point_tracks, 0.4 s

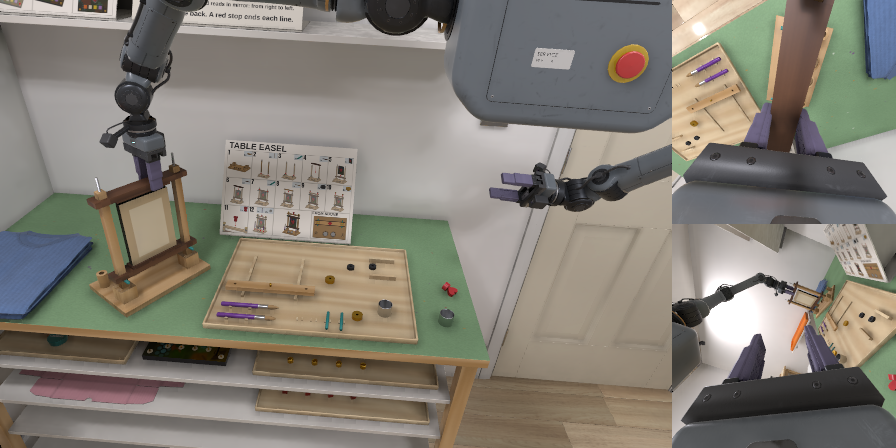R 417 -96 1126, -99 -11 -10, -14 47 87, 56. L -445 -102 1067, -5 85 52, -80 -35 49, 35. Base. Camera 1593, 5 -85 -52
0: (543.9, 190.6, 1.138)
1: (506.6, 176.6, 1.093)
2: (492.7, 193.0, 1.159)
10: (140.9, 132.7, 1.004)
11: (143.1, 177.1, 1.081)
12: (156.6, 184.0, 1.053)
base: (0.000, 0.000, 0.000)

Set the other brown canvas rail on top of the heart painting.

0: (543.8, 190.6, 1.139)
1: (506.5, 176.7, 1.093)
2: (492.6, 193.0, 1.159)
10: (142.1, 138.9, 1.012)
11: (145.2, 183.2, 1.086)
12: (156.2, 189.0, 1.064)
